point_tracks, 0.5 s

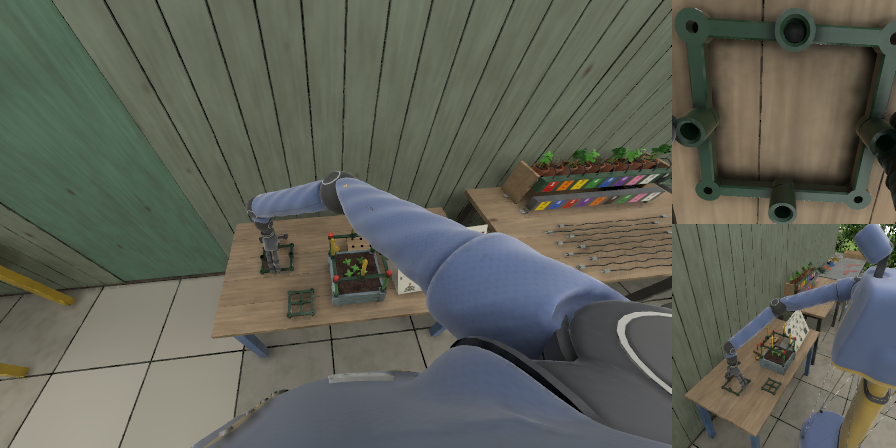R -312 161 1174, 0 64 77, 11 77 -63, 152, tips 0 -93 176, 15 92 177, -15 89 178. Base. Camera 1036, 0 -65 -76
0: (270.3, 240.5, 1.081)
1: (276.4, 240.3, 1.228)
2: (274.5, 268.4, 1.119)
3: (0.000, -0.093, 0.176)
4: (0.015, 0.092, 0.177)
5: (-0.015, 0.089, 0.178)
base: (0.000, 0.000, 0.000)

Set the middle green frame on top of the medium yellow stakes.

0: (274.8, 230.7, 1.002)
1: (279.4, 232.5, 1.147)
2: (280.8, 260.4, 1.042)
3: (0.000, -0.066, 0.184)
4: (0.015, 0.069, 0.184)
5: (-0.015, 0.071, 0.184)
